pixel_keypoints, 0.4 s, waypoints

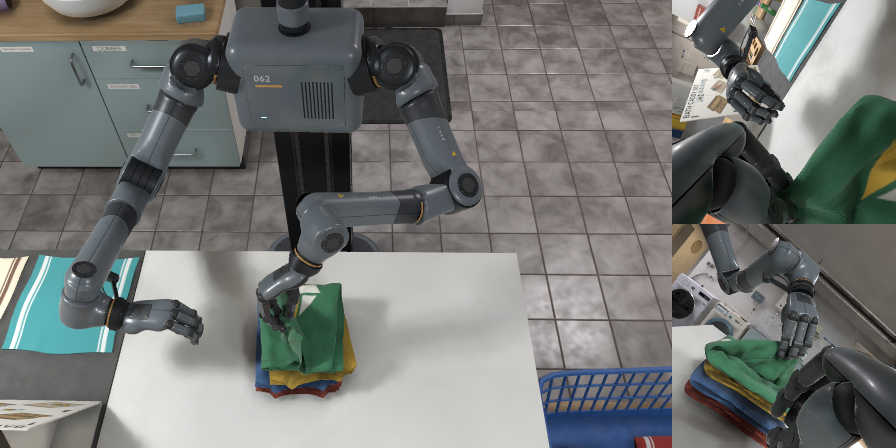R -295 215 1320, 59 52 61, 80 -30 -51, 9, tips 16 34 123, 25 60 125, 6 60 124, -14 61 121. L -106 187 1279, 10 88 47, 99 -11 1, 0, tips 14 -37 124, 24 -51 125, 6 -52 126, -13 -48 121. Base. Camera 1284, -3 -60 -80

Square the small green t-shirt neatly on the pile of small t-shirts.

R310615502349656503360652501t500499500i500501500m500500500r500500500 L423586493446652501436655503t508460479i498525487m500514492r500500500 B500500500
